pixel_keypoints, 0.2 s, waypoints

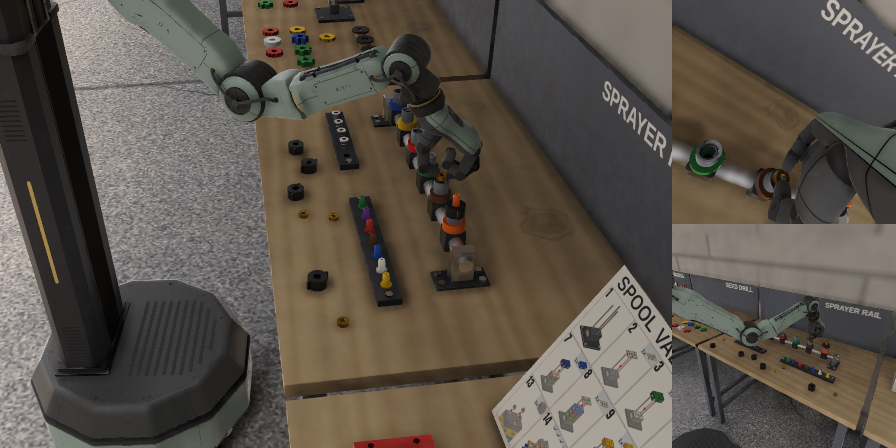R 205 -87 1447, -17 80 58, 98 17 5, 6, tips 22 38 129, 24 71 131, 8 54 76, -14 52 68. Base. Camera 1685, -1 -82 -58

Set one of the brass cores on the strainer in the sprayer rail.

R621352501600431501610434501t500506498i501495498m500499501r500500500 B500500500
